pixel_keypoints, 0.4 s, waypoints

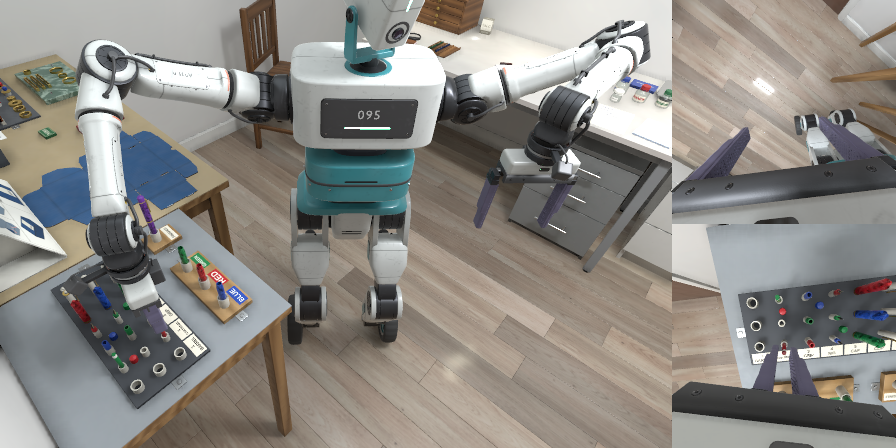R -366 200 841, -3 71 71, -54 -61 58, 21. L 367 -8 857, -4 70 71, -100 1 -6, 128. Base. Camera 831, 4 -70 -71

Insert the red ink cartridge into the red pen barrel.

R304591500324648507320637493 B500500500
